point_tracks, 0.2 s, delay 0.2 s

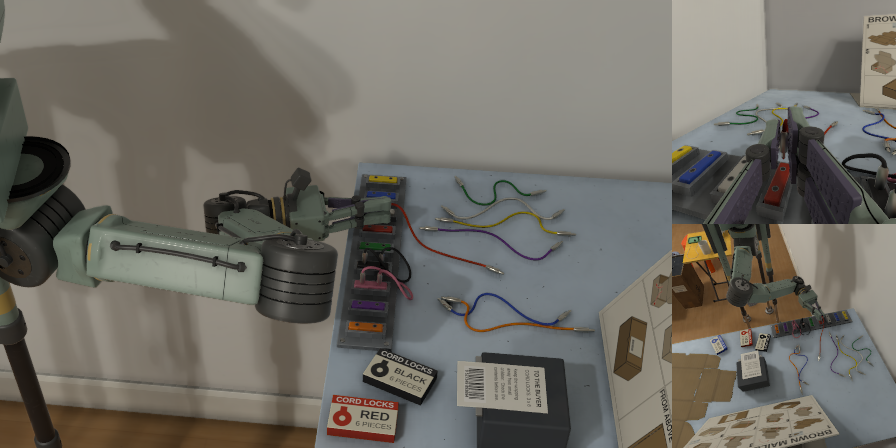R 69 -27 1511, 99 -9 12, 15 64 -76, 7. Base. Camera 1015, 0 -77 -64
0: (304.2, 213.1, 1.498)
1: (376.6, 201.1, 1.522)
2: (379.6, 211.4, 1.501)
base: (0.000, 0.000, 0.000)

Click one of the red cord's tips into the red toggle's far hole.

0: (304.3, 220.7, 1.508)
1: (376.6, 209.9, 1.529)
2: (378.9, 217.7, 1.514)
